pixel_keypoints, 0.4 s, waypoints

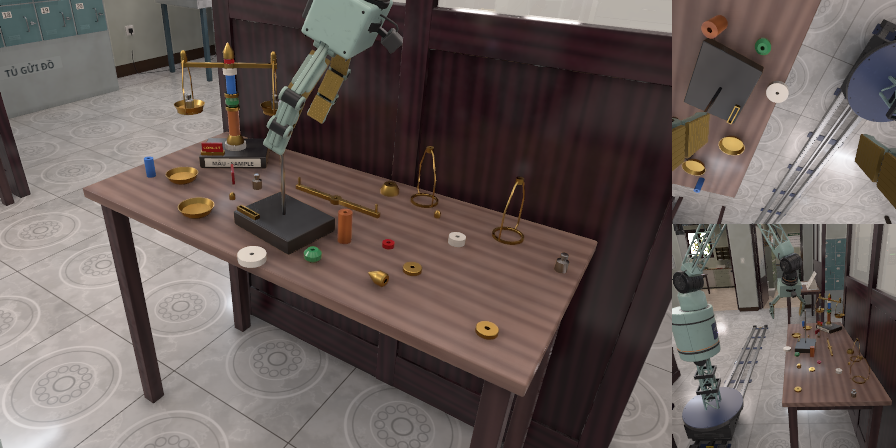R -65 -157 887, -41 72 56, -35 44 -83, 160. Base. Camera 1365, 2 -86 -50

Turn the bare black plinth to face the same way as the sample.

R468232628478294615410322667 B500500500
